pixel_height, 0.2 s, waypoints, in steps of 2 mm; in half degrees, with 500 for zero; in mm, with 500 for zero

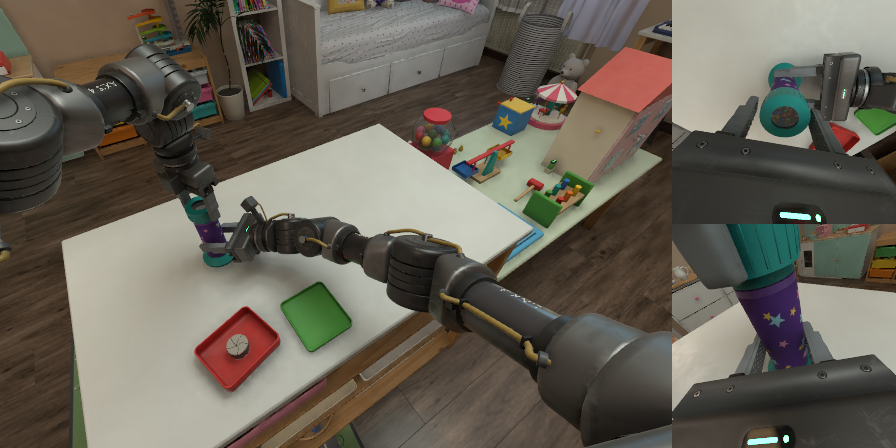R -291 582 504, -95 24 18, 18 0 98, 49. L -289 485 504, 0 100 0, 88 0 -48, 69. Camera 1426, 0 73 69, 100 0 0

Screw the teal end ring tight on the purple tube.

R211237422500500500487 L200207470500445500500
